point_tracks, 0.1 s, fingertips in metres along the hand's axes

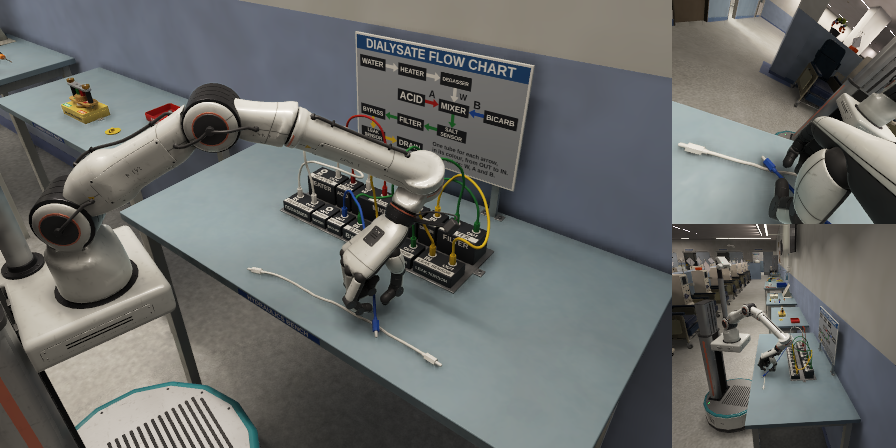R 84 175 1140, 8 84 53, -87 32 -38, 9, tips 24 45 154, 25 89 156, 9 61 105, -14 57 94, -30 55 85. Base. Camera 836, -5 -82 -57
0: (372.6, 260.2, 1.077)
1: (380.7, 303.7, 1.146)
2: (369.1, 308.9, 1.135)
3 thumb: (0.024, 0.045, 0.154)
4 index: (0.025, 0.089, 0.156)
5 middle: (0.009, 0.061, 0.105)
6 ring: (-0.014, 0.057, 0.094)
7 little: (-0.030, 0.055, 0.085)
base: (0.000, 0.000, 0.000)

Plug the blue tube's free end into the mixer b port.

0: (371.1, 264.5, 1.086)
1: (379.2, 307.2, 1.156)
2: (367.8, 312.5, 1.145)
4 index: (0.024, 0.089, 0.156)
5 middle: (0.009, 0.062, 0.105)
6 ring: (-0.014, 0.058, 0.094)
7 little: (-0.031, 0.056, 0.084)
